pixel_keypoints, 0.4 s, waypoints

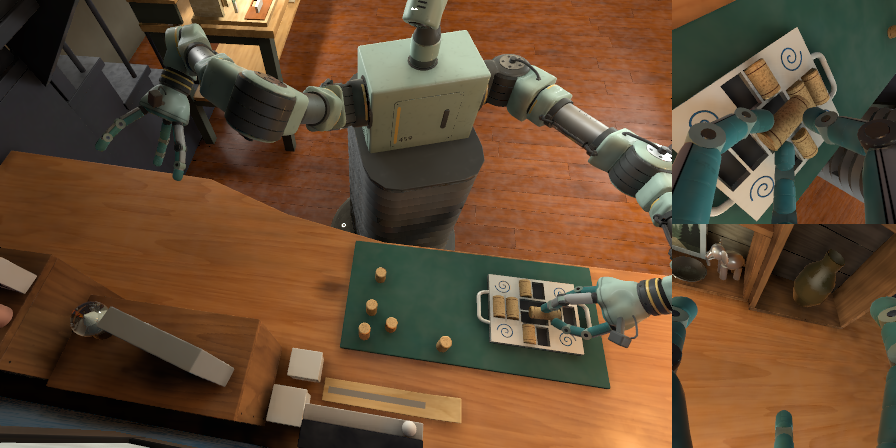R -380 -129 768, -38 92 7, -88 -38 29, 142, tips 0 -82 147, 71 41 147, -71 41 147. L 437 175 758, -58 33 75, -80 -40 -45, 27, tips 0 26 147, 17 -9 148, -17 -9 148. Base. Camera 849, -5 -50 -87

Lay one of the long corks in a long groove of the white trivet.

R333319500 L776618525706630526715637517t500500500i490502496m509502497 B500500500
